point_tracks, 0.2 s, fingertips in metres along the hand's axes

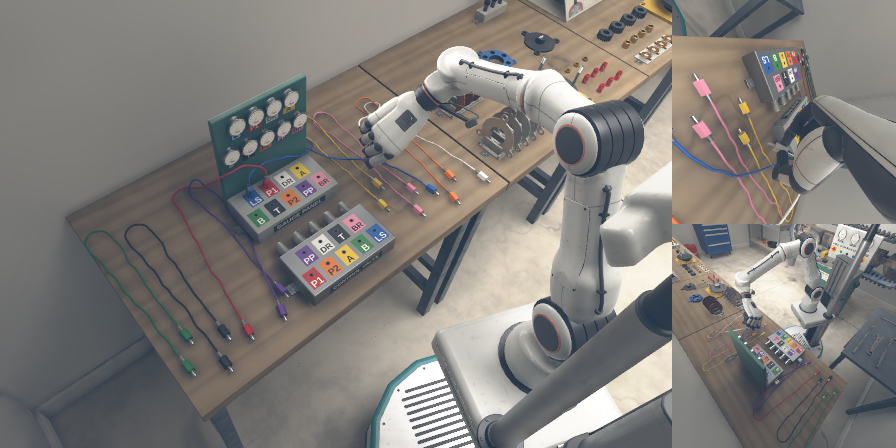R 92 -179 1300, -41 17 90, -61 68 -41, 1, tips 25 50 155, 26 79 157, 9 64 90, -14 61 80, -31 59 72. Base. Camera 1059, 5 -57 -82
0: (396.6, 136.0, 1.192)
1: (374.3, 149.0, 1.304)
2: (369.5, 154.1, 1.295)
3 thumb: (0.025, 0.050, 0.155)
4 index: (0.026, 0.079, 0.157)
5 middle: (0.009, 0.064, 0.090)
6 ring: (-0.014, 0.061, 0.080)
7 little: (-0.031, 0.059, 0.072)
base: (0.000, 0.000, 0.000)

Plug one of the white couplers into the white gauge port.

0: (376.4, 146.2, 1.185)
1: (348.0, 150.8, 1.288)
2: (343.3, 155.8, 1.279)
3 thumb: (0.028, 0.077, 0.140)
4 index: (0.031, 0.053, 0.140)
5 middle: (0.009, 0.064, 0.089)
6 ring: (-0.014, 0.062, 0.079)
